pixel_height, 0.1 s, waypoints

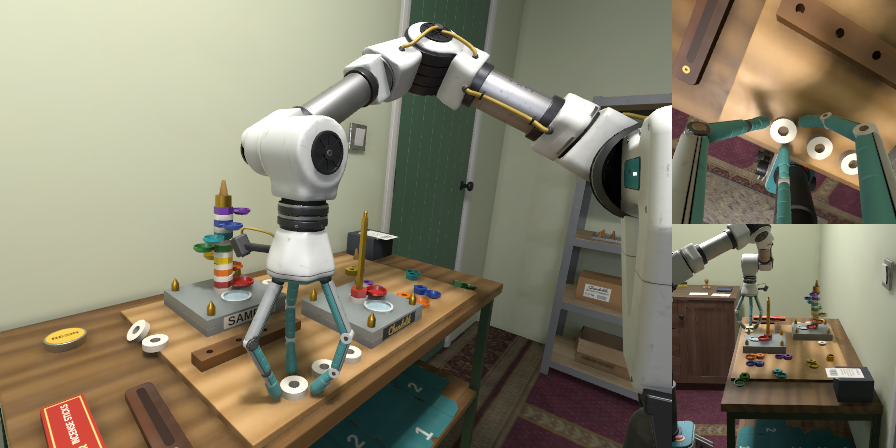R -35 282 395, 0 100 0, 70 0 71, 43, tips 0 -28 199, 25 14 198, -23 14 199. Base. Camera 310, 1 18 98, 100 -7 0

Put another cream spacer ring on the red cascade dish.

R294380027500500500503t500499501i501501501m498501501
